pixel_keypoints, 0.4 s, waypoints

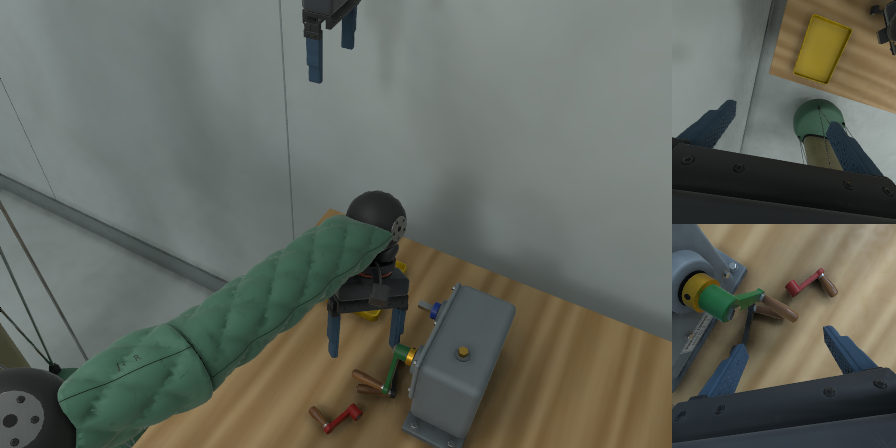R 45 190 877, -6 93 35, -95 5 -30, 92. L -6 -266 884, -1 71 71, -42 64 -65, 110. Camera 821, 1 -71 -71

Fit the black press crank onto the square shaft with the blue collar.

R538574500572676487492663534 L496141500477278500512224500
